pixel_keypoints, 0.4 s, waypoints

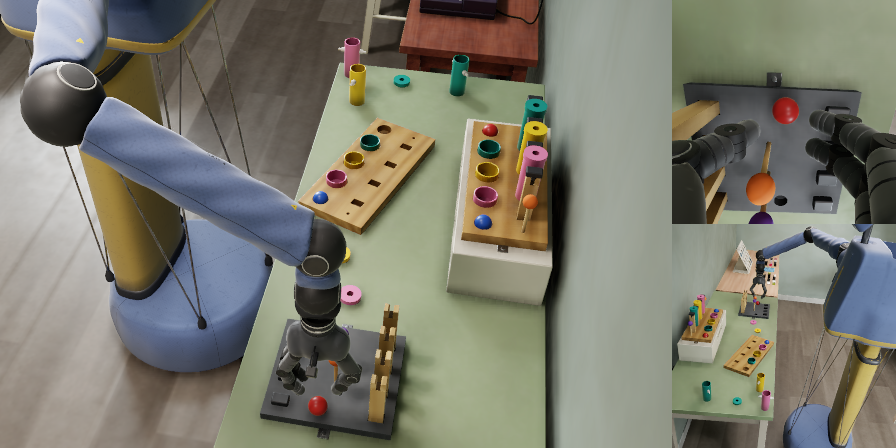R -32 296 1471, -1 71 71, -98 -15 13, 46, tips 0 -35 177, 15 34 178, -15 33 178. Base. Camera 1353, 1 -71 -70

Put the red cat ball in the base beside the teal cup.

R481710532500770530464759530t500500500i500500500m500500500 B500500500
